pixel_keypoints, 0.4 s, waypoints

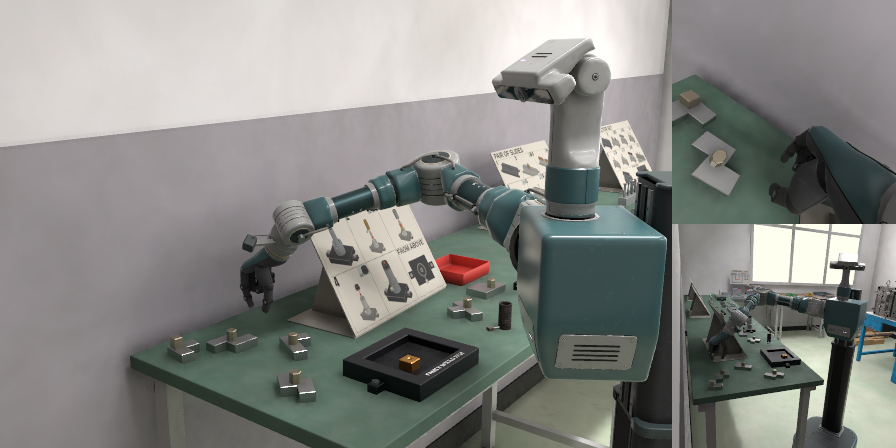R -170 174 1593, 1 97 23, -72 -16 68, 19, tips 15 23 124, 16 71 125, 6 43 75, -10 40 66, -22 39 60. Base. Camera 610, -1 -97 -23

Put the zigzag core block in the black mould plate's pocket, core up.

R414552492422636491409628494i500500500m500500501r501500500l500500500
